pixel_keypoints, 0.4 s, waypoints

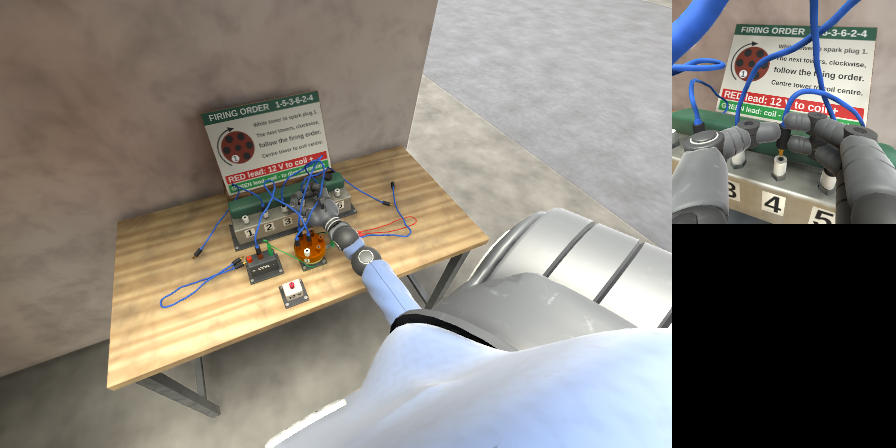R -121 -116 1051, -58 -62 53, 81 -47 35, 4, tips 0 -15 159, 15 9 160, -15 15 160. Base. Head -38 50. Camera 899, 0 -64 -77

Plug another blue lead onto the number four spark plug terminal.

R482477510462449512465446508t500517489i500486491m500485492 B500500500
